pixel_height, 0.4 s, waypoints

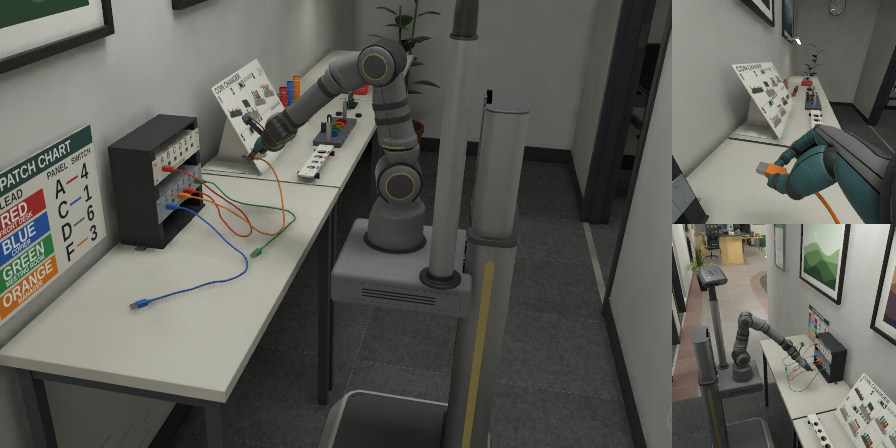R -213 638 1711, -65 72 25, 37 0 93, 2, tips 12 29 104, 15 49 106, 6 38 53. Base. Camera 797, 1 44 90, 100 -2 0

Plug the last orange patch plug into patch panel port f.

R225137222500484500498t503510497i500489496m500500500 B500500500
